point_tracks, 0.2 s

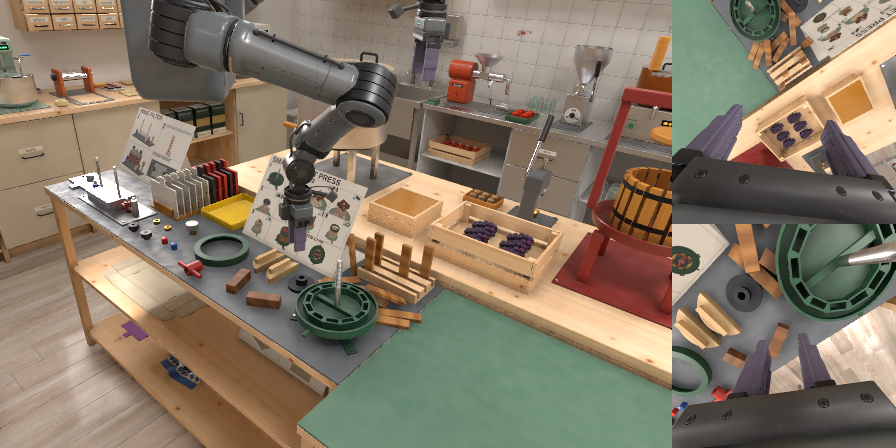R -103 49 1217, -6 89 46, 40 44 -80, 34. L 210 -368 1119, -5 88 46, -9 -47 88, 94. Base. Camera 817, 5 -89 -46
0: (296.9, 200.1, 1.162)
1: (292.5, 236.7, 1.239)
2: (299.3, 246.5, 1.195)
10: (429.3, 16.9, 1.064)
11: (416.2, 67.1, 1.169)
12: (428.1, 75.4, 1.069)
base: (0.000, 0.000, 0.000)

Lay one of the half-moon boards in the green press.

0: (286.9, 205.9, 1.214)
1: (281.6, 240.9, 1.290)
2: (291.3, 249.7, 1.251)
10: (429.1, 16.9, 1.064)
11: (416.1, 67.1, 1.169)
12: (427.9, 75.4, 1.069)
